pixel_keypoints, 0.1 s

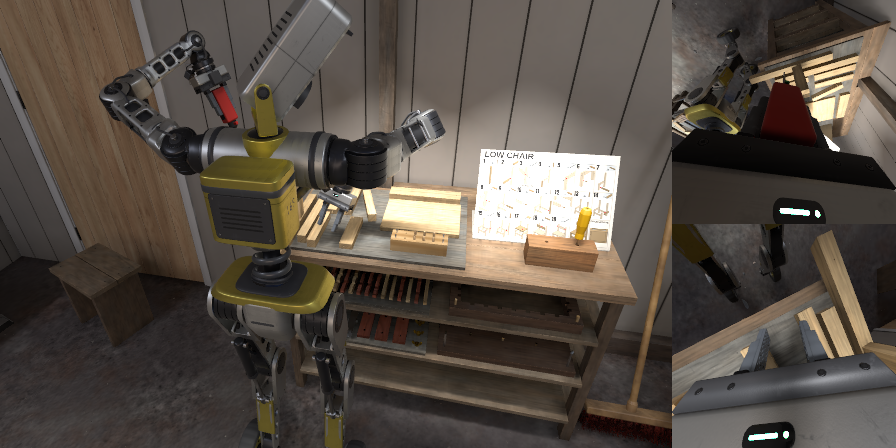R -27 1 1428, -34 89 30, -85 -42 31, 42. L -352 -368 1401, 38 84 40, 67 -54 51, 42. Base. Camera 1620, -4 -85 -53

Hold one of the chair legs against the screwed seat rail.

R486456497492508511475502508 L368270501393320497380330501 B500500500
